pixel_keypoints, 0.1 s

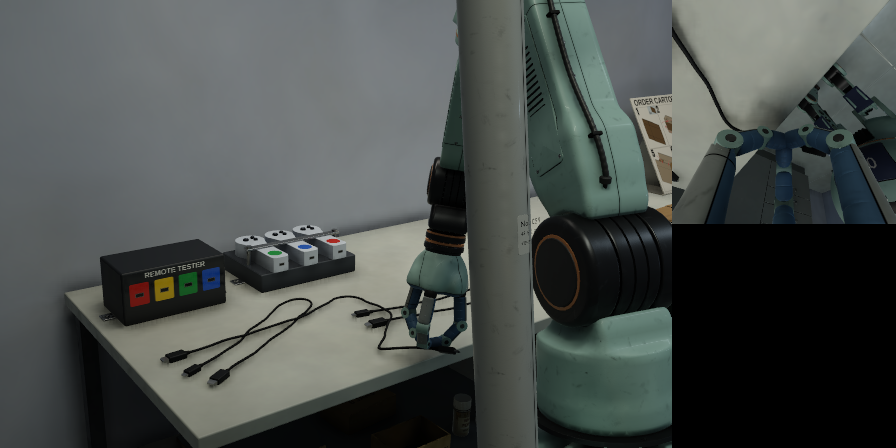R 137 187 1124, -15 98 13, 63 20 -75, 0, tips 0 -4 134, 6 4 135, -6 3 133. Base. Camera 525, 1 -96 -29

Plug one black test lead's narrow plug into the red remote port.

R590570494564675506589693482t500525474i469481458m530483462 B500500500
